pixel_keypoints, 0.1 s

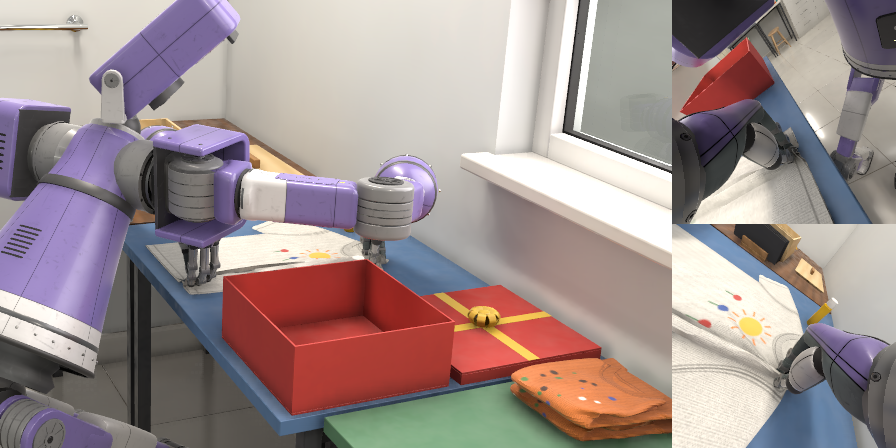R 69 67 2147, -6 95 31, -36 -31 88, 0, tips 15 36 125, 21 50 126, 5 52 126, -12 47 122. L -265 101 1983, -5 95 32, -45 -31 84, 0, tips 15 -37 125, 21 -51 126, 6 -51 126, -13 -47 122. Base. Camera 753, 6 -95 -32

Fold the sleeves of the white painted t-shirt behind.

R537462500534548501532544498t507547472i497472485m500485492r500500500 L358487500355575500358581500t506454472i497527485m499514491r500500499 B500500500
